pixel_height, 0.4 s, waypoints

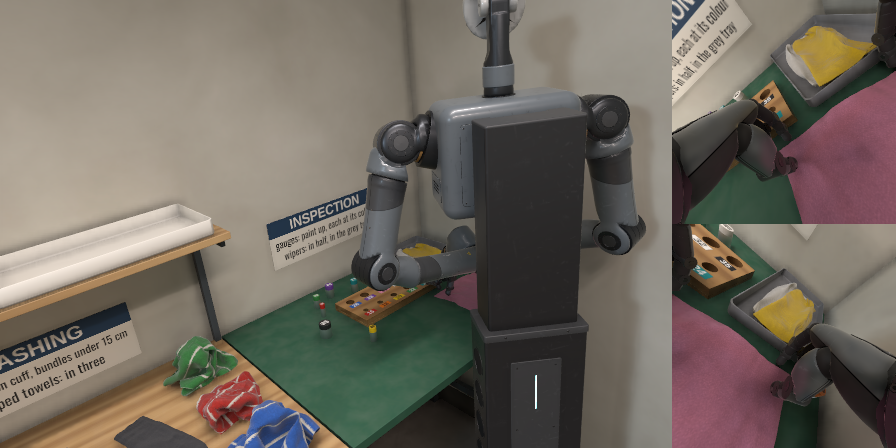R 398 745 1467, -1 100 0, -62 0 78, 14, tips 17 25 123, 25 68 125, 6 44 75, -13 41 67. L 238 744 1341, 1 100 0, 62 0 -78, 14, tips 17 -25 124, 25 -68 125, 6 -44 75, -13 -40 66. Base. Camera 770, -4 34 94, 99 13 0

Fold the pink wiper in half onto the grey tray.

R481266020500500500499t500500500i500499499m500500500r500500499 L442289020500500500500t500500500i500500500m500500500r500500500 B500500500
